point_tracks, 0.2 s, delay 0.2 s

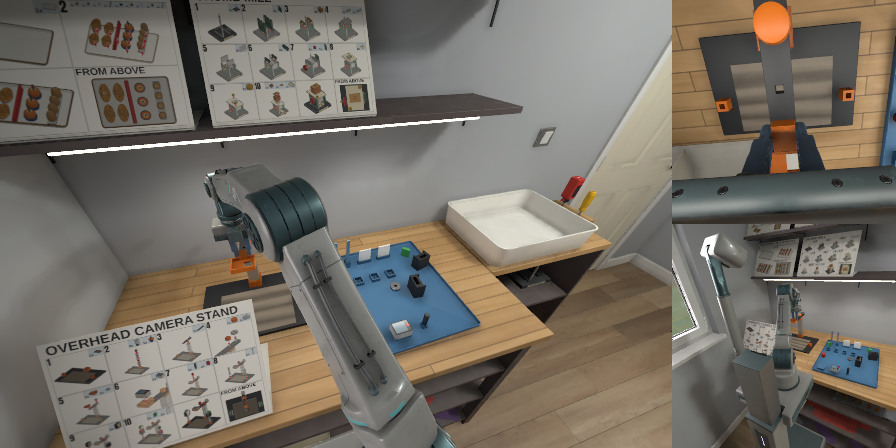R -274 85 769, 0 81 59, 96 -16 22, 23. Base. Camera 775, 0 -81 -59
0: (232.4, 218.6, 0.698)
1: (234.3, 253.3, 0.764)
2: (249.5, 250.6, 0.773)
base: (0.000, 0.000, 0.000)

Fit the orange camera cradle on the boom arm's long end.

0: (232.8, 220.1, 0.701)
1: (238.6, 253.8, 0.769)
2: (245.8, 252.5, 0.774)
